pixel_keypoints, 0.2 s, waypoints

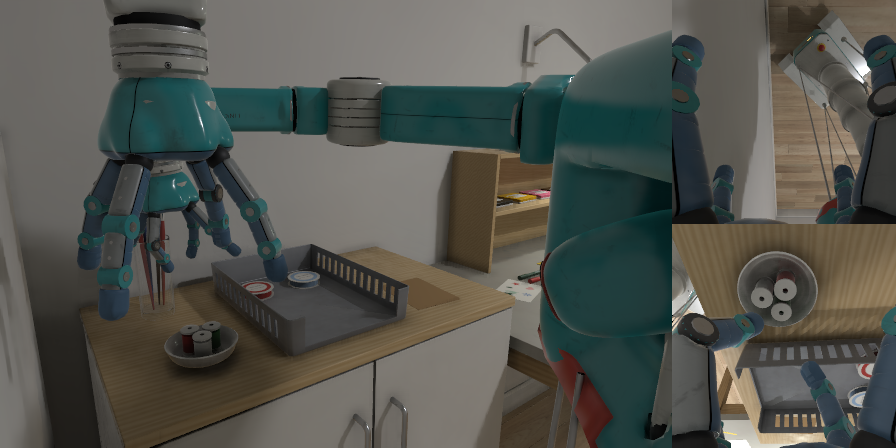R -231 49 668, 11 96 27, 25 -28 92, 43, tips 0 -28 123, 95 0 110, 0 28 123, -93 0 112. L -114 27 328, 0 97 23, 18 -23 96, 126, tips 0 73 123, 73 0 123, 0 -73 123, -73 0 123. Camera 1230, 0 -97 -23

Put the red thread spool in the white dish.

done
